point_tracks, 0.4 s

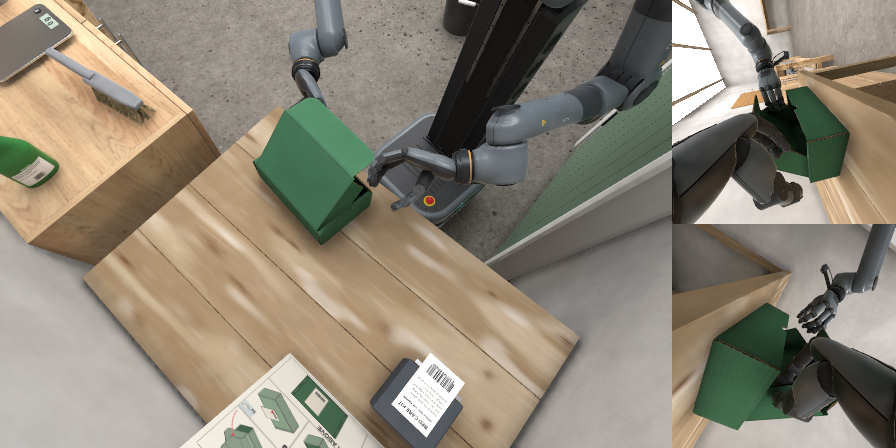R -95 -201 766, -57 81 -14, 80 51 -33, 0, tips 17 33 123, 23 47 123, 6 49 124, -13 51 121. L 101 -66 692, -72 64 25, 63 76 -13, 47, tips 17 -12 123, 26 -76 125, 6 -76 124, -16 -80 121. Base. Camera 754, -2 -34 -94
0: (323.5, 92.2, 0.782)
1: (289.2, 131.1, 0.769)
2: (295.9, 134.8, 0.762)
3: (0.017, 0.033, 0.123)
4: (0.023, 0.047, 0.123)
5: (0.006, 0.049, 0.124)
6: (-0.013, 0.051, 0.121)
10: (432.2, 149.1, 0.662)
11: (395.8, 203.1, 0.688)
12: (374.2, 178.1, 0.697)
13: (0.017, -0.012, 0.123)
14: (0.026, -0.076, 0.125)
15: (0.006, -0.076, 0.124)
16: (-0.016, -0.080, 0.121)
base: (0.000, 0.000, 0.000)

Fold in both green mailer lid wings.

0: (323.2, 92.4, 0.783)
1: (289.0, 131.3, 0.770)
2: (295.7, 135.0, 0.764)
3: (0.020, 0.046, 0.119)
4: (0.023, 0.035, 0.117)
5: (0.006, 0.048, 0.123)
6: (-0.013, 0.050, 0.120)
10: (421.2, 127.6, 0.577)
11: (402.6, 193.7, 0.639)
12: (372.7, 176.8, 0.644)
13: (0.017, -0.017, 0.124)
14: (0.026, -0.077, 0.125)
15: (0.006, -0.077, 0.124)
16: (-0.016, -0.078, 0.121)
